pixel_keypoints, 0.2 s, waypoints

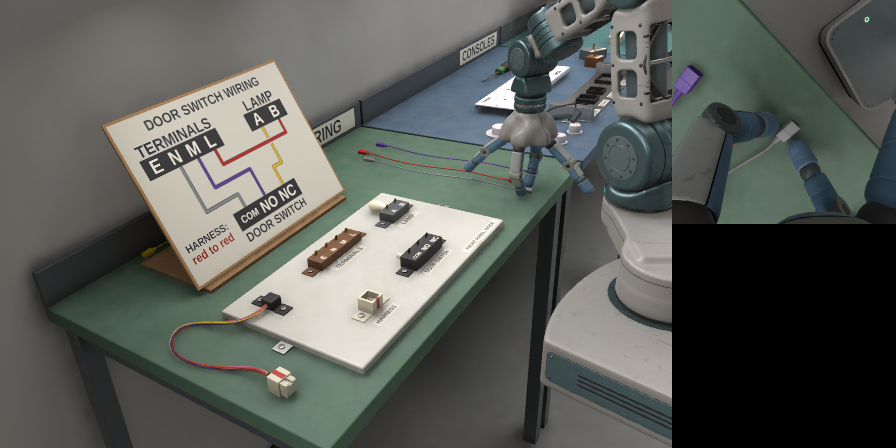R 387 -82 1328, 8 88 47, -58 42 -70, 20, tips 0 -19 157, 124 0 138, 0 19 157, -124 0 138. Base. Camera 601, -8 -88 -47

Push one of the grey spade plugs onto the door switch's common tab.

R690356500689434498684443503t500505500i500500500m500495500r500500500 B500500500
